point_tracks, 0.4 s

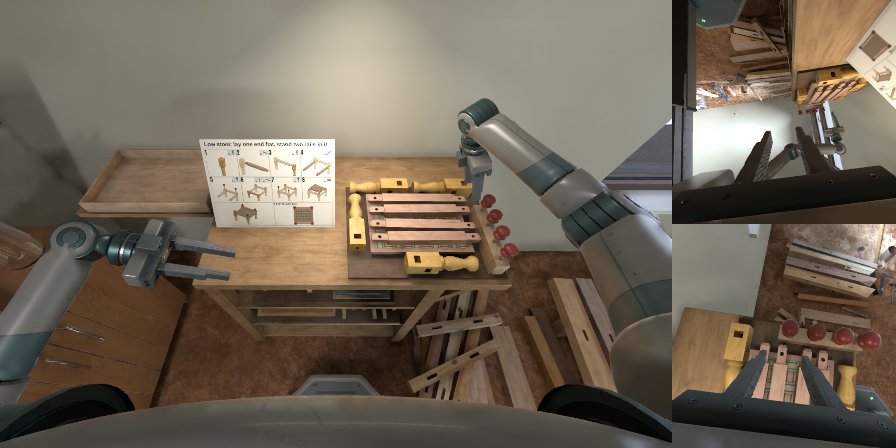R 426 -111 837, 34 54 77, 0 82 -58, 64. L -235 86 576, 94 20 28, 0 -81 58, 44. Base. Head 0 54. Camera 790, 0 -58 -82
0: (473.5, 159.6, 0.745)
1: (467.6, 177.8, 0.861)
2: (475.5, 197.6, 0.813)
10: (163.6, 253.3, 0.543)
11: (229.4, 250.0, 0.595)
12: (222.3, 276.6, 0.558)
base: (0.000, 0.000, 0.000)
head: (0.001, 0.949)

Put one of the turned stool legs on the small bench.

0: (473.7, 159.6, 0.745)
1: (467.8, 177.9, 0.861)
2: (475.7, 197.7, 0.813)
10: (163.7, 253.3, 0.543)
11: (229.5, 250.0, 0.594)
12: (222.4, 276.7, 0.558)
base: (0.062, 0.006, 0.000)
